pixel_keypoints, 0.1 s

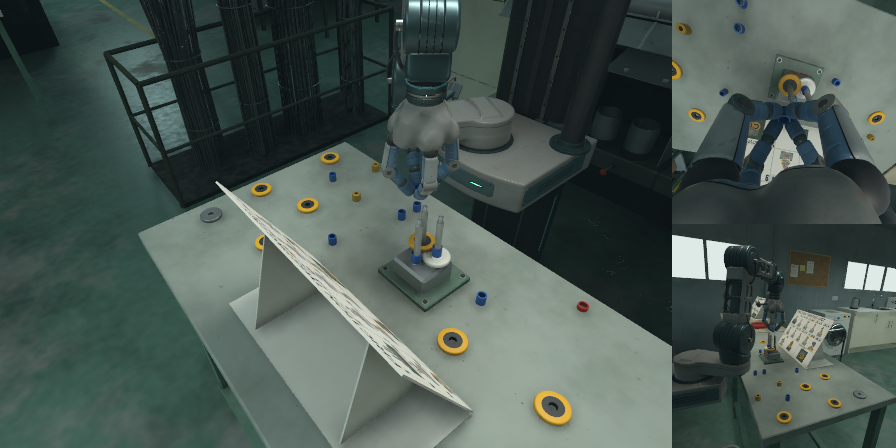R 140 -64 757, 6 76 65, 11 64 -76, 12, tips 0 -16 155, 16 0 155, 0 15 155, -15 0 155. Base. Camera 1503, -6 -76 -65

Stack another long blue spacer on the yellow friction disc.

R594357504587447498590457509t500514491i478500487m500475483r520500488 B500500500
